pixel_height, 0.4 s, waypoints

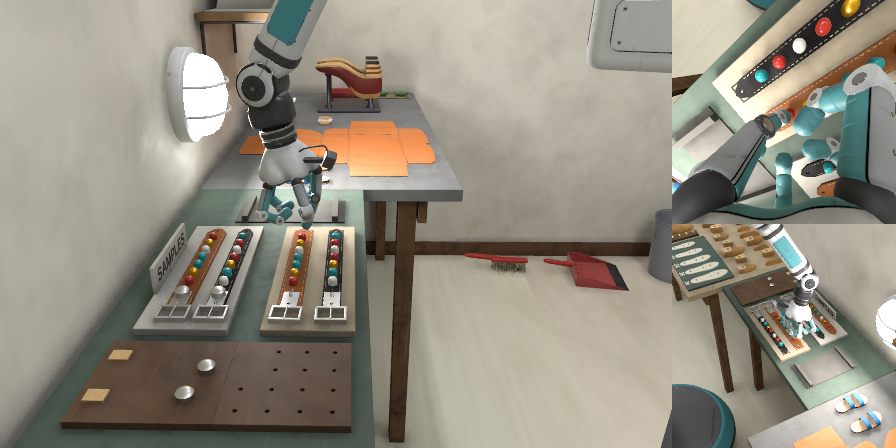R -58 396 922, 24 97 -1, -97 24 3, 20, tips 0 0 146, 26 -8 108, 16 22 108, -16 22 108, -26 -8 108. Base. Camera 437, 0 40 92, 100 1 0

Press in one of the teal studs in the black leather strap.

R331221042500500500501t500499500i500500500m500500500r500500500l500500500
